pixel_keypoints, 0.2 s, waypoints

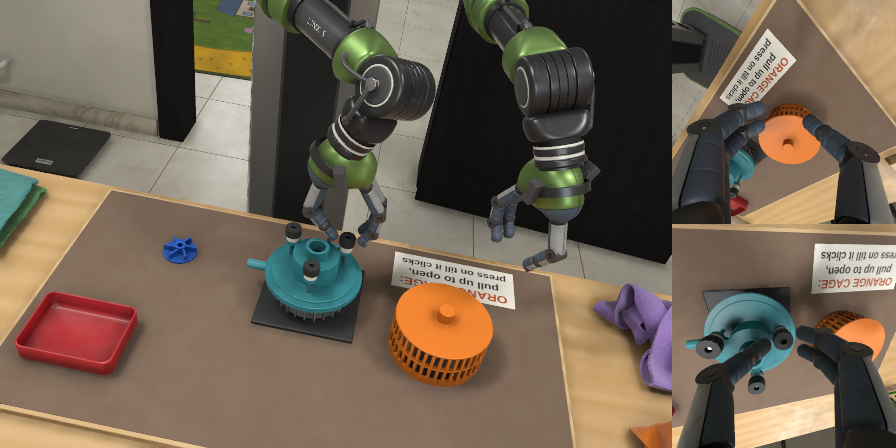R 17 11 914, 7 77 63, 99 1 -12, 27, tips 0 -23 146, 12 21 146, -12 22 147. L 252 30 887, -18 67 72, 47 70 -54, 41, tips 0 30 145, 12 -28 147, -12 -29 147. Base. Camera 740, 12 -75 -65

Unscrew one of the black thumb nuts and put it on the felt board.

R506397513498501511522516491t500500500i500500500m500500500 L716439500694557499665506501t500500500i500499500m500500500 B500500500
